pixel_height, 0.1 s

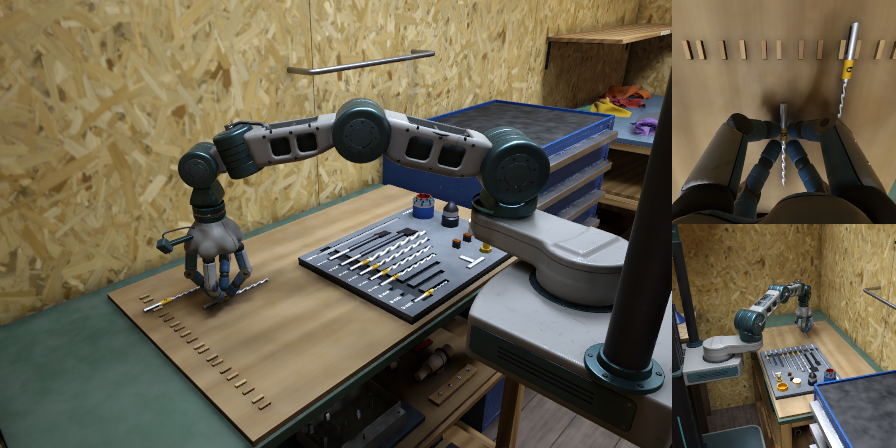R -246 526 847, 0 100 0, 3 0 100, 17, tips 0 -18 156, 18 0 156, 0 18 156, -18 0 156. Base. Camera 567, -1 42 91, 100 3 0

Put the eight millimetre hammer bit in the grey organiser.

R221293031500500500497t500502500i496500499m500496499r503500499 B500500500
